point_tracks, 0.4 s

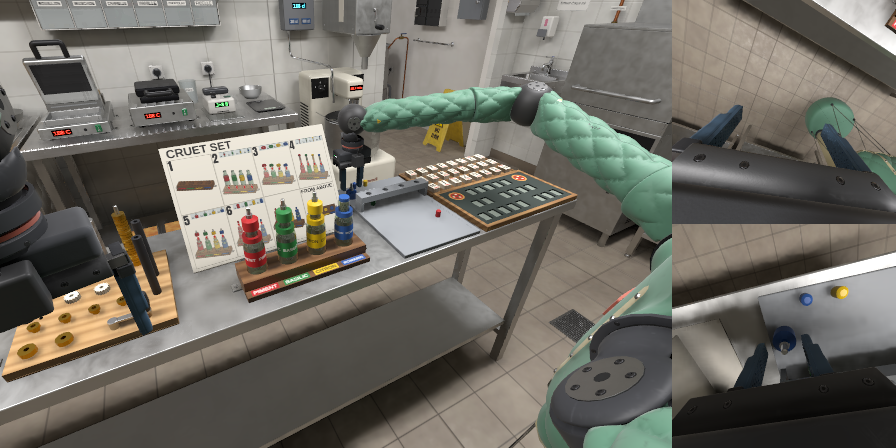R 49 -126 1108, 0 84 54, 88 -25 39, 48. L -235 113 302, 0 84 54, 77 -35 54, 110. Base. Camera 1402, 0 -84 -54
0: (351.2, 148.0, 1.043)
1: (341.0, 185.9, 1.095)
2: (359.3, 181.5, 1.121)
10: (-8.2, 241.3, 0.236)
11: (145.4, 315.8, 0.336)
12: (-33.1, 398.9, 0.267)
base: (0.000, 0.000, 0.000)

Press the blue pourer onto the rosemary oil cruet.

0: (351.1, 156.8, 1.057)
1: (341.0, 193.8, 1.110)
2: (359.1, 189.3, 1.136)
10: (-7.9, 241.3, 0.237)
11: (145.4, 315.9, 0.337)
12: (-33.2, 398.9, 0.267)
